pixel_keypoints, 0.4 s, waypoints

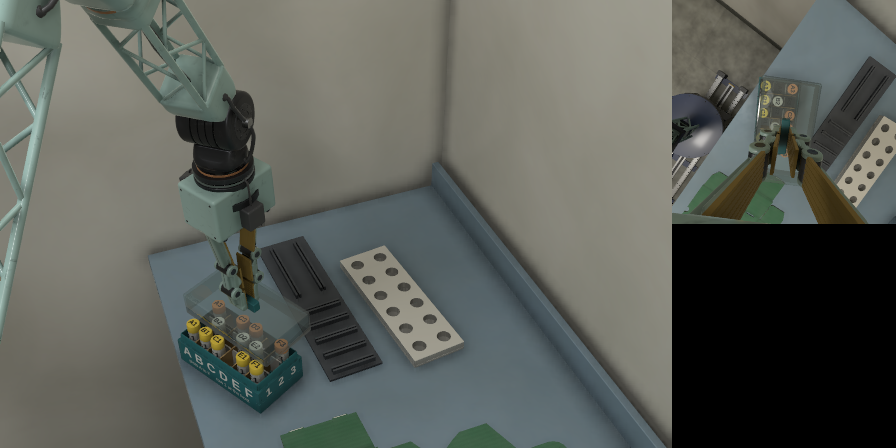R -151 110 1438, 5 77 64, 66 -50 55, 13. Base. Camera 1165, -3 -78 -63

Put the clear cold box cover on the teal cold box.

R387527502389617501401604500 B500500500
